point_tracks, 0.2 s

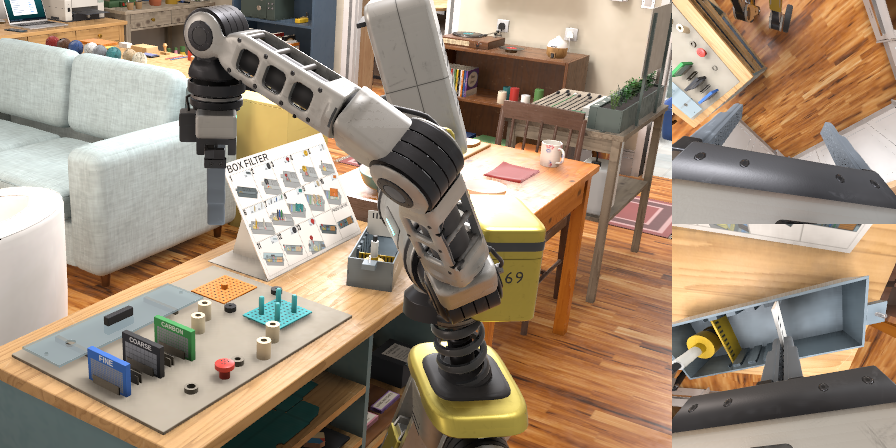R 134 -26 2223, -6 93 35, 24 -33 91, 3. L -152 -33 1098, -5 93 35, 12 36 -93, 110. Base. Camera 878, 5 -93 -35
0: (390.6, 168.6, 2.181)
1: (386.1, 214.4, 2.213)
2: (387.7, 211.6, 2.234)
10: (215.6, 104.7, 1.055)
11: (215.1, 215.1, 1.038)
12: (216.1, 181.3, 1.158)
base: (0.000, 0.000, 0.000)

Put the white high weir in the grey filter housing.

0: (390.0, 175.7, 2.188)
1: (385.7, 221.2, 2.221)
2: (387.1, 218.6, 2.239)
